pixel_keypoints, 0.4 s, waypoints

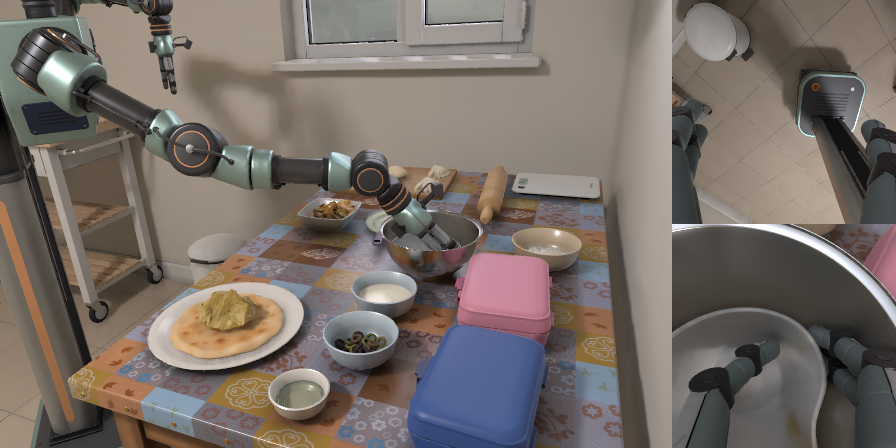R 220 62 1020, 67 66 32, 23 22 -95, 22, tips 0 -12 147, 12 27 149, -12 26 146. L -500 -418 1571, 6 92 38, 36 34 -87, 126, tips 0 75 145, 12 -74 147, -12 -74 147. Camera 508, -6 -92 -39

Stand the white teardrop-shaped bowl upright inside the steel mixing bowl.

R572485499604541505616553493t500488503i500497500m500503503 L328232499338298499334290499
